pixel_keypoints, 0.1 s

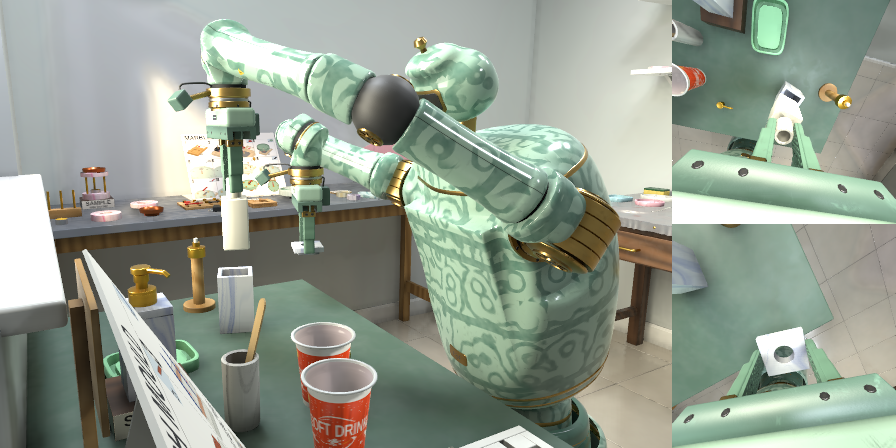R -58 39 1108, 0 98 20, -18 -20 96, 57. L -168 -65 901, 1 98 20, -48 -17 86, 22. Base. Camera 1171, 0 -98 -20

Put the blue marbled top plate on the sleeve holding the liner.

R469438499473533504468522495 L394343513393451511400455517 B500500500
